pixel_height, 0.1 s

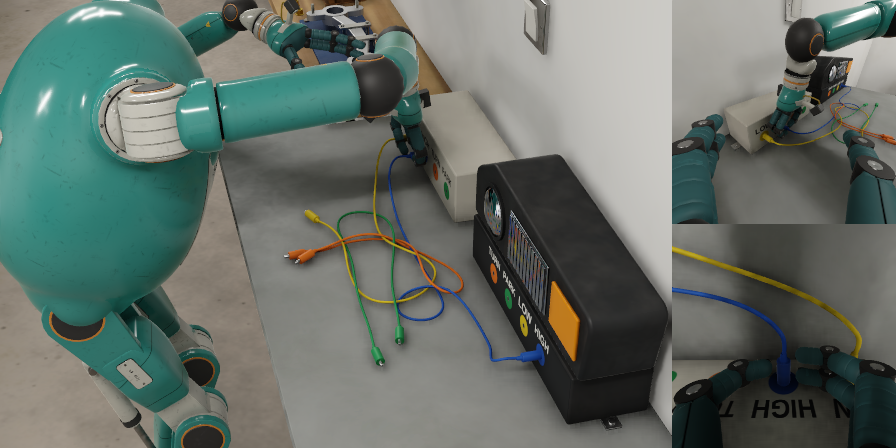R 105 1063 1811, 14 99 3, -26 0 97, 22, tips 0 -20 129, 12 19 130, -12 19 130. L -39 920 1930, 78 22 -58, -60 2 -80, 126, tips 0 75 145, 12 -74 147, -12 -74 147. Base. Camera 1097, -2 55 83, 100 4 0

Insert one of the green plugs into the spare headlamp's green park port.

R410153045500500500499t500500500i500500500m500500500 L333063177 B500500500
